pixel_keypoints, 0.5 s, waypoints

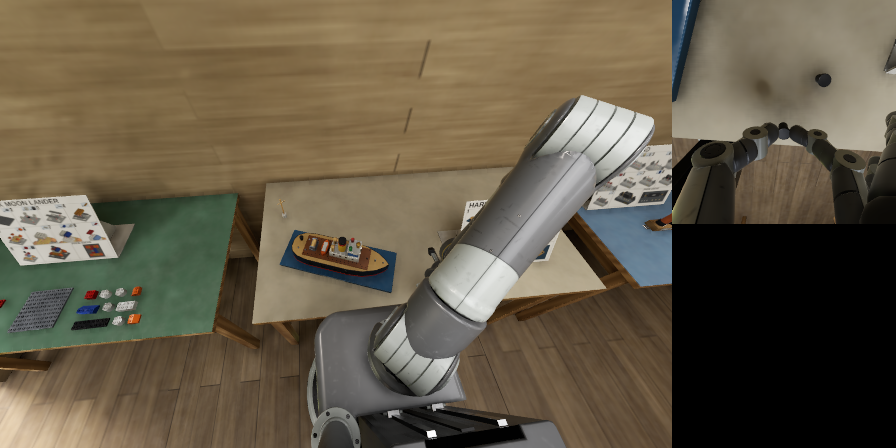R 365 245 895, 7 56 83, 98 -18 4, 11, tips 0 -18 175, 30 119 162, 0 16 177, -30 119 162. Base. Camera 926, 0 -57 -82

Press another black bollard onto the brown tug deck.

R606574481594593483599592483t500513494i500485510m500480491r500485510 B500500500
